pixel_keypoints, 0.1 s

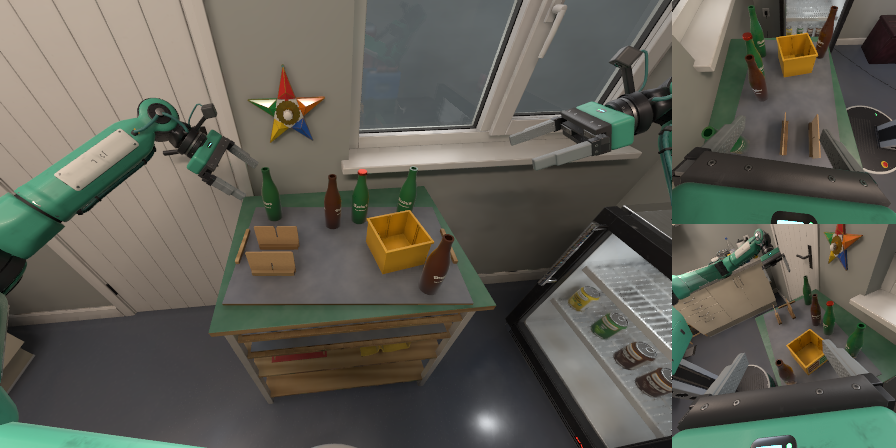R 359 -139 490, -86 28 42, 19 -59 79, 110. L -223 -115 655, 71 48 52, -5 77 -64, 110. Camera 629, 0 -73 -68

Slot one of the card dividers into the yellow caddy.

R773345499 L362378510395455514410409523
